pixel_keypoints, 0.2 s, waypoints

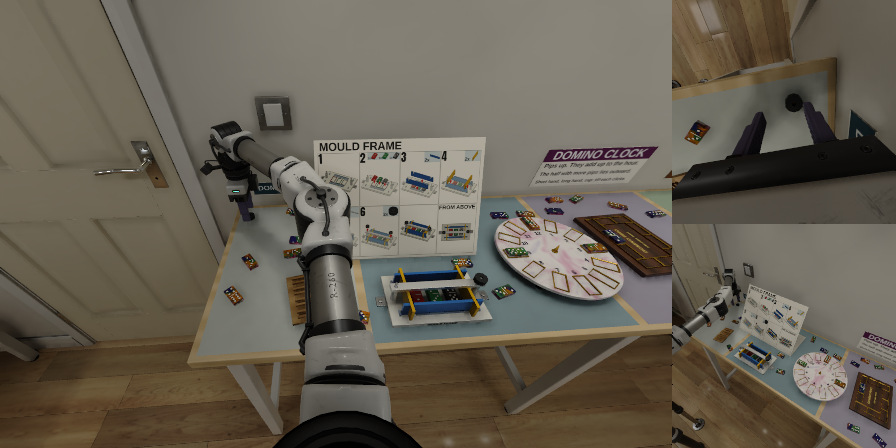R -261 -40 786, -1 75 66, -11 -66 75, 53. Base. Head 6 41. Camera 1385, 0 -75 -66

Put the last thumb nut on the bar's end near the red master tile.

R402426503410490503413467503 B500500500
